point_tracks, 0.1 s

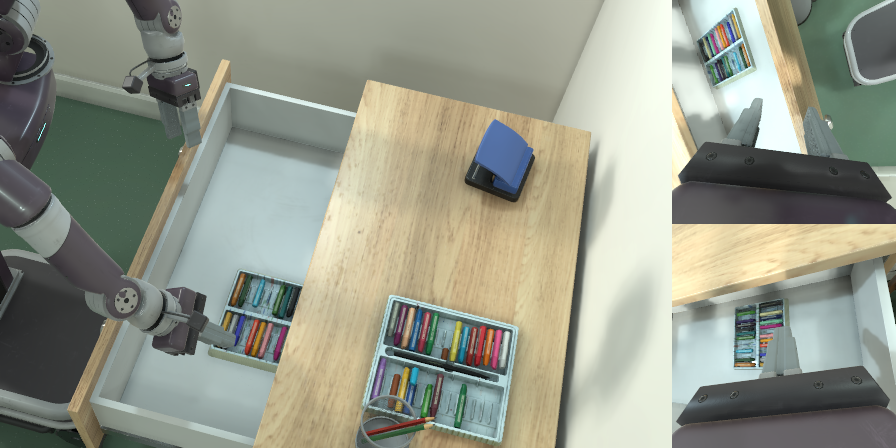R -180 186 1426, 63 37 69, -15 92 -37, 0. L -280 -164 1623, 10 86 50, -67 -31 67, 55. Camera 1490, 7 -54 -84
0: (167.0, 315.9, 1.343)
1: (224.5, 332.3, 1.429)
2: (222.1, 344.3, 1.422)
10: (169.2, 72.1, 1.562)
11: (170.9, 128.8, 1.648)
12: (193.8, 138.9, 1.597)

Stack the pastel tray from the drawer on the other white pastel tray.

0: (173.9, 323.5, 1.366)
1: (232.9, 341.1, 1.446)
2: (230.0, 352.9, 1.439)
10: (190.9, 86.2, 1.551)
11: (190.8, 149.1, 1.619)
12: (224.4, 149.5, 1.584)
